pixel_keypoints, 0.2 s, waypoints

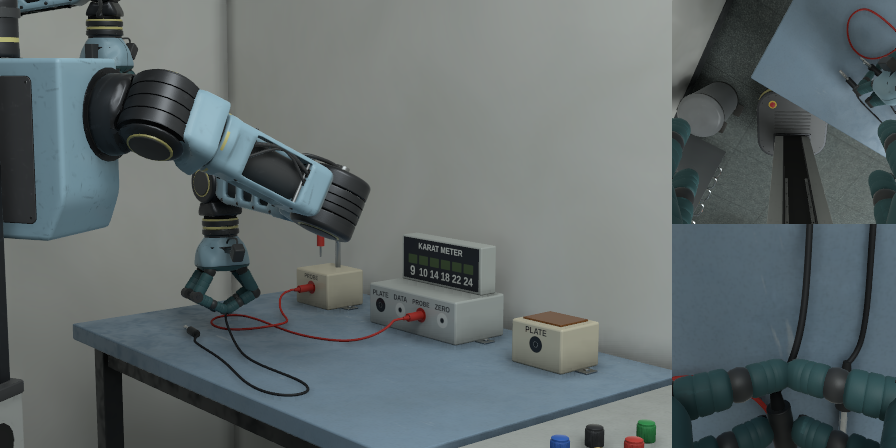R -182 152 1806, 3 100 8, -90 6 -42, 0, tips 19 -3 109, 19 8 109, -19 11 109, -19 -13 108. L -376 -172 1829, 0 99 14, 93 5 -36, 112, tips 19 66 131, 19 -66 131, -19 -66 131, -19 66 131. Base. Camera 435, 0 -99 -14

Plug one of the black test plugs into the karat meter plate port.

R398516498406626496394626498t500504497i500493495m500493496r500507496 L270234500 B500500500
